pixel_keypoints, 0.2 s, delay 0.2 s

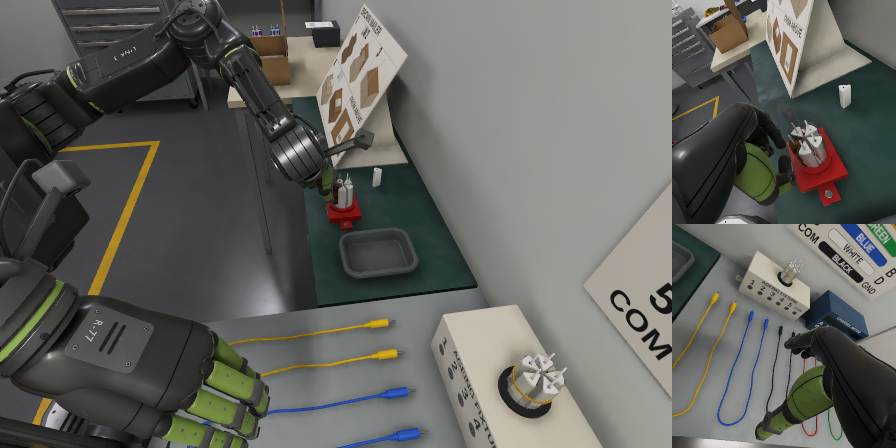R -129 151 315, 0 71 70, 100 6 -6, 96, tips 15 -12 123, 21 106 124, 4 106 125, -13 107 122, -28 104 102. L -15 -65 716, 24 60 76, 19 74 -65, 2, tips 17 -35 106, 18 -59 108, 6 -44 73, -10 -40 66, -22 -39 59. Base. Camera 512, 0 -71 -70

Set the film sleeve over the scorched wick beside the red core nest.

R307645500 L475383504493454507491446501t500500500i500503500m500500500r500500500l501500500 B500500500
